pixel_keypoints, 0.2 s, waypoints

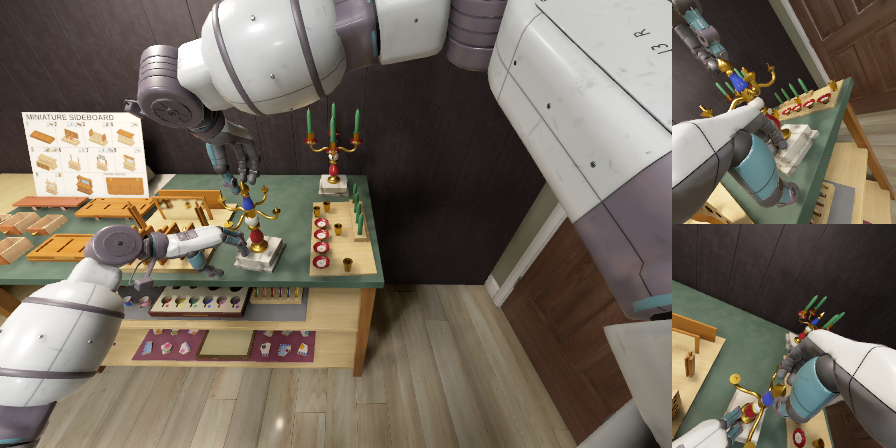R -227 -102 603, -1 77 63, 31 -60 74, 30, tips 21 33 153, 34 83 154, 9 83 154. L -295 103 698, 26 56 79, -69 68 -26, 61, tips 22 -17 153, 30 -99 155, 6 -99 154. Base. Head -24 40. Camera 565, 0 -77 -63

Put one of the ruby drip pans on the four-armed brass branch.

R395360507403442510413429501t500500500i500500500m500500500 L369526521385572516404547513t500501500i500500500m500510500
